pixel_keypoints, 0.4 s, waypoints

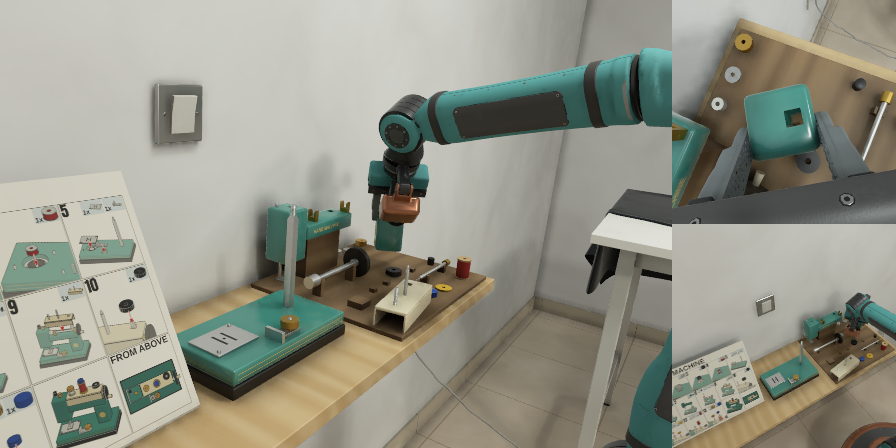R 112 -19 1149, -7 70 71, 100 7 2, 54. Base. Camera 405, 7 -96 -27

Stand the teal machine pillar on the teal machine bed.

R549393474538469475567477449 B500500500
